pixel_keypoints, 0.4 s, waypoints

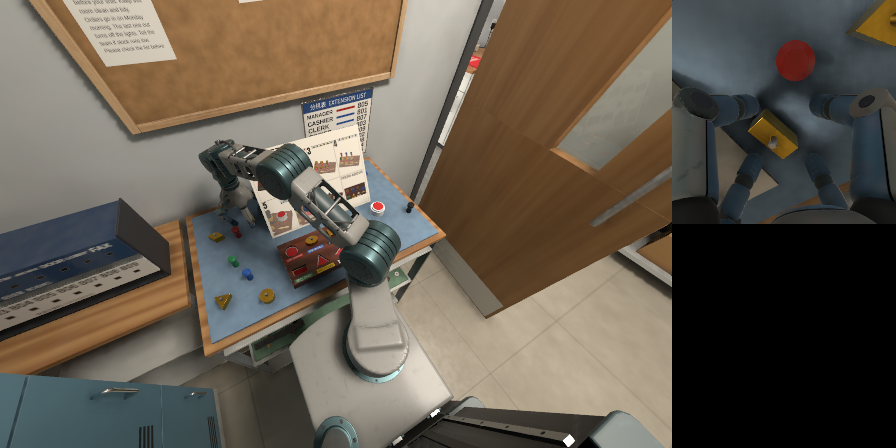R -339 -28 856, 2 62 79, -58 -63 51, 73, tips 0 -46 157, 47 0 157, 0 46 157, -46 0 157. Base. Head -26 52. Camera 694, 0 -61 -79

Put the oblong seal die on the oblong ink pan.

R399454500415497503406478496t500506500i493500500m500494500r507500500 B500500500
